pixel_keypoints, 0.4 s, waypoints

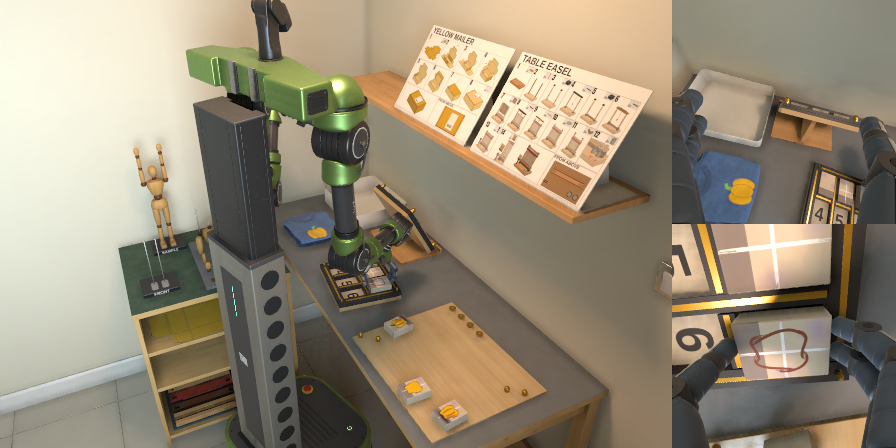R 155 205 2048, 2 84 54, 96 -17 22, 76, tips 0 -48 145, 12 46 146, -12 46 147. L -27 -370 2140, 76 26 59, 52 31 -80, 126, tips 0 75 145, 12 -74 147, -12 -74 147. Base. Camera 1268, -3 -86 -50

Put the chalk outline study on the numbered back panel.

R542544502530587503553580501t500502500i500499500m500498500 L467336500502359500483349500 B500500500
